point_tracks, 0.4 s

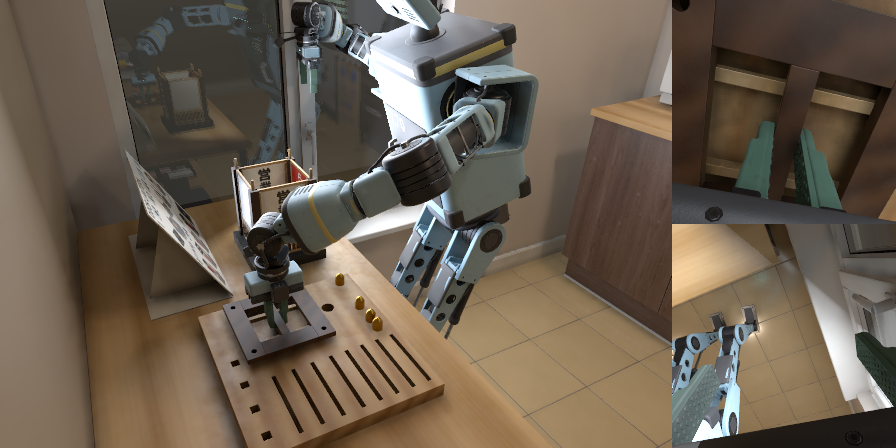R -87 -446 1628, 1 87 49, -31 -46 83, 110. L -125 202 1086, 2 87 49, 90 -23 37, 17. Base. Camera 757, -1 -87 -49
0: (306.2, 44.1, 1.569)
1: (313.2, 88.3, 1.574)
2: (302.6, 78.7, 1.682)
10: (272.0, 271.6, 1.027)
11: (284.6, 315.5, 1.093)
12: (268.0, 320.7, 1.079)
base: (0.000, 0.000, 0.000)

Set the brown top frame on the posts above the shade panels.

0: (306.2, 44.0, 1.569)
1: (313.3, 88.2, 1.574)
2: (302.6, 78.6, 1.682)
10: (269.2, 234.8, 0.992)
11: (278.4, 283.7, 1.054)
12: (269.2, 286.3, 1.047)
